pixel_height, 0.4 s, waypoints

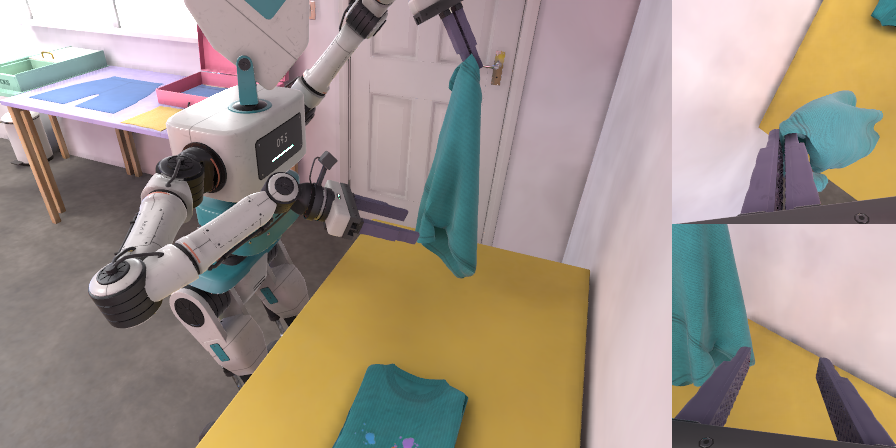R 130 516 795, 92 37 14, 14 2 -99, 70. L 271 257 982, 45 86 -25, -89 40 -23, 4. Base. Camera 811, -1 54 84, 100 1 0

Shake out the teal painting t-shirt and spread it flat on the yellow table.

R407225292498512511500 L490065558496514484502 B500500500
